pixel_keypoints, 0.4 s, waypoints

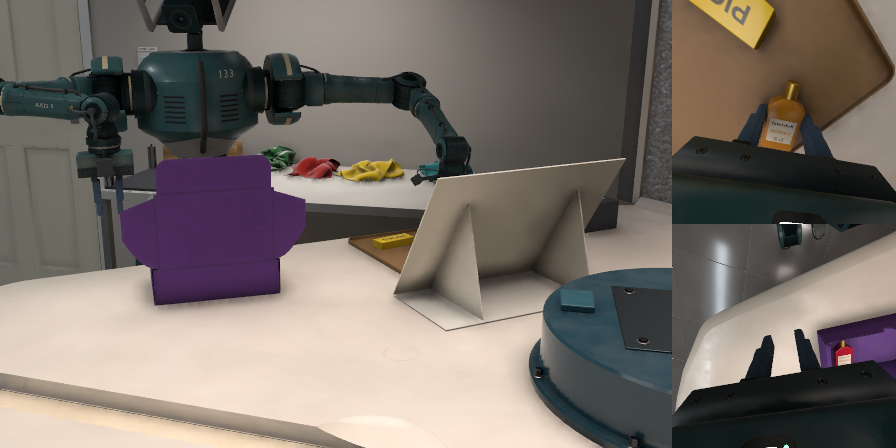R -474 -32 1625, 1 96 27, 97 -8 24, 30. L 269 31 1838, 0 97 26, 57 -21 79, 46. Base. Camera 542, -1 -96 -27

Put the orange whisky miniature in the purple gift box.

L613437498616507496606514501 B500500500
